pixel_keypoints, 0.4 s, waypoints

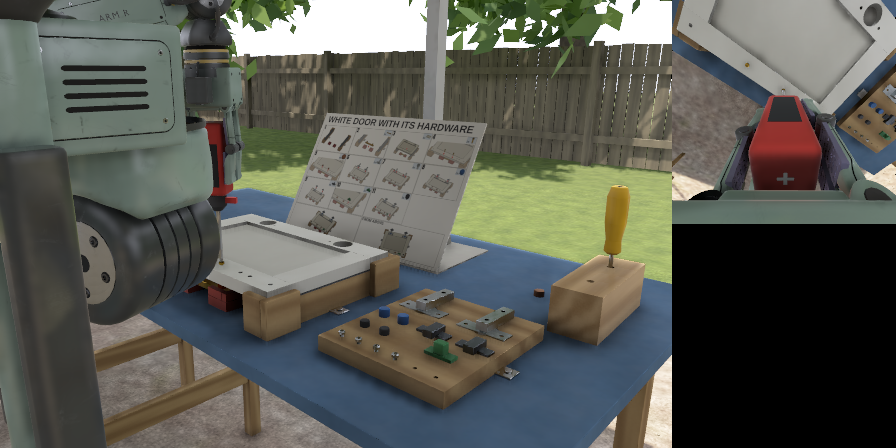R -182 -82 864, 2 96 26, 99 3 -17, 42. Base. Camera 360, 0 -97 -26

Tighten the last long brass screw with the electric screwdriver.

R374302504363423501395424504 B499500500
